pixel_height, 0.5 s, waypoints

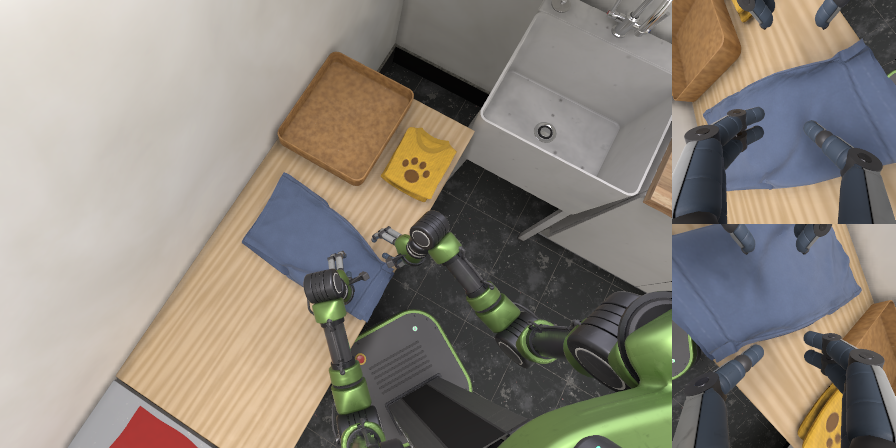R 131 1242 233, -54 81 24, -41 -50 77, 44, tips 0 -31 146, 12 30 147, -12 30 146. L 20 1242 175, 11 80 58, 41 50 -76, 43, tips 0 31 146, 12 -29 147, -12 -30 146. Base. Camera 1373, 0 97 24, 100 0 0

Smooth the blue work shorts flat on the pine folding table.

R381246131t500500500i500500500m500499500 L343266131500500500501t500500500i500500500m500501500 B459380666
